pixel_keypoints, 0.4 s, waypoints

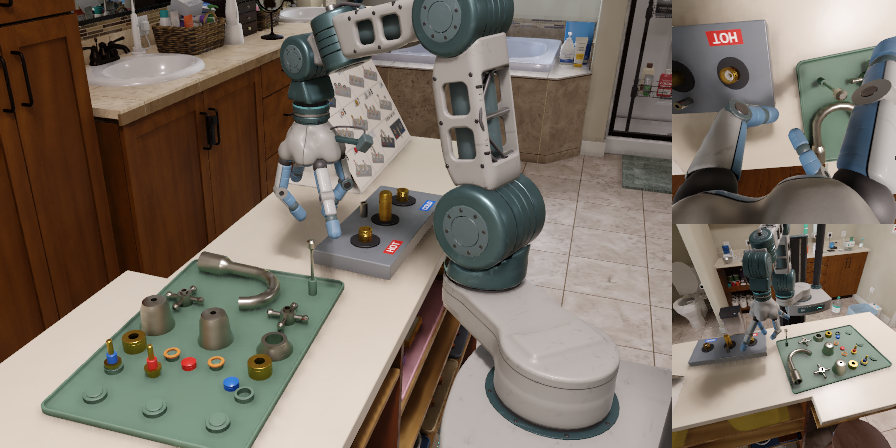R -38 -25 1140, 1 90 43, -96 13 -26, 26, tips 0 -23 157, 124 0 138, 0 22 158, -123 0 138. Base. Camera 589, -1 -90 -43

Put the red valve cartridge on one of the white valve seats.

R411423395432526403400536395t500500500i500500500m500500500r500500500 B500500500
